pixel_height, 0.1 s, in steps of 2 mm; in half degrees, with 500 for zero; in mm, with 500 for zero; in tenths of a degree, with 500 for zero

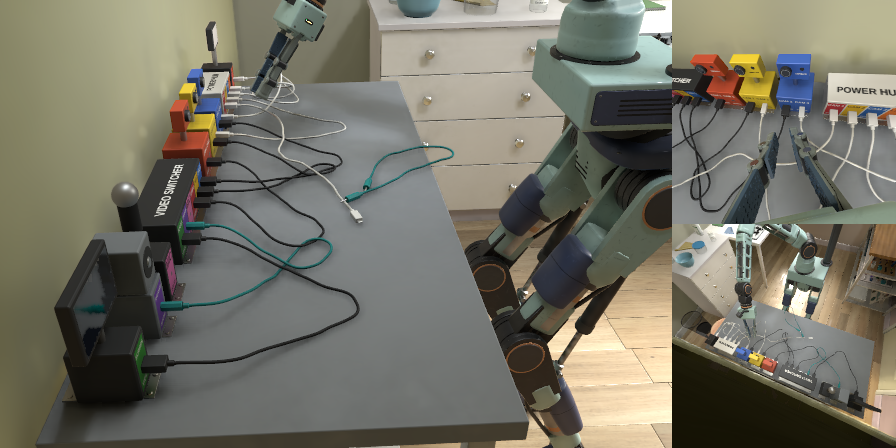R -156 411 1226, -52 82 -24, -42 0 91, 22. Base. Camera 1313, -1 51 86, 100 2 0

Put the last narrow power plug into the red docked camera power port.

R269092450499481500500 B500500500
